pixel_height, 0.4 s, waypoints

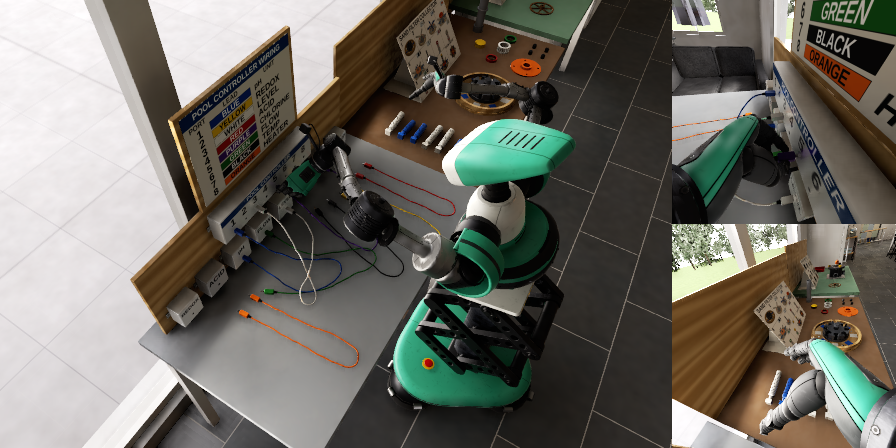R 289 1089 1437, -60 71 36, 52 0 85, 96, tips 15 -12 123, 21 106 124, 4 106 125, -13 107 122, -28 104 102. L -167 1141 1023, -56 77 31, 48 0 88, 1, tips 9 -38 123, 15 -64 126, 7 -45 63, -10 -43 56, -22 -42 51. Base. Camera 1353, 0 79 61, 100 0 0

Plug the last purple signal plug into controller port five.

R418087263t500500500i500500500m500500500r500500500l500500500 L281186212500500500512t505511501i500495499m500501503r500502503l500501502 B500500500
